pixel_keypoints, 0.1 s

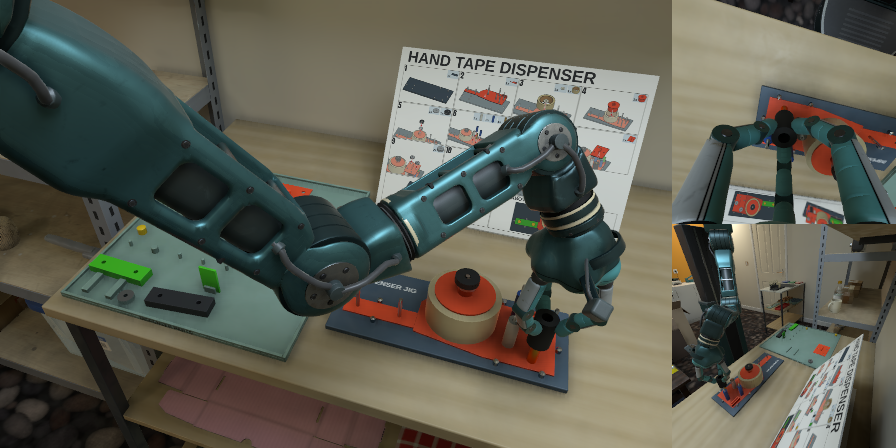R 268 121 660, 1 77 63, -82 -36 45, 22, tips 0 -18 152, 16 10 152, -18 11 152. Base. Camera 614, -1 -78 -63

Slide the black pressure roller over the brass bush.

R734542506719652511698638500t499517492i477490487m524486485 B500500500
